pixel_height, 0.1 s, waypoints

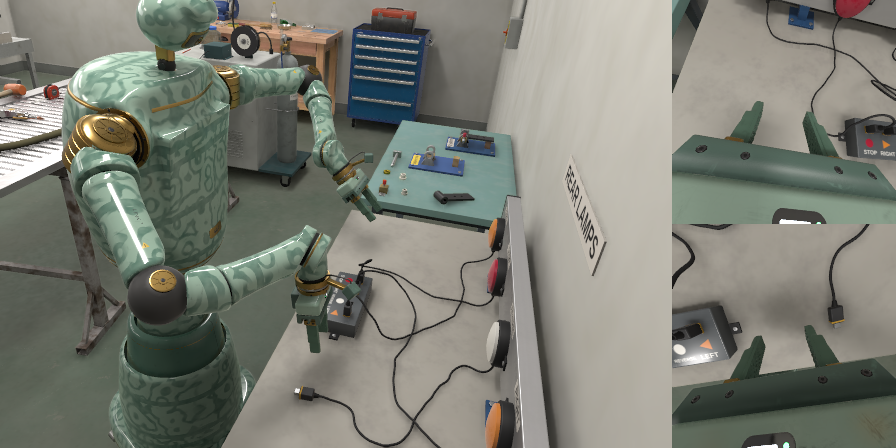R 6 715 788, 13 99 -6, -22 -3 -98, 56. L 146 657 1248, 66 71 -24, -34 1 -94, 56. Base. Camera 792, 3 49 87, 100 -6 0

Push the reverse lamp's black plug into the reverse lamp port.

R316347074505499527500 L373211134500500500500 B500500500
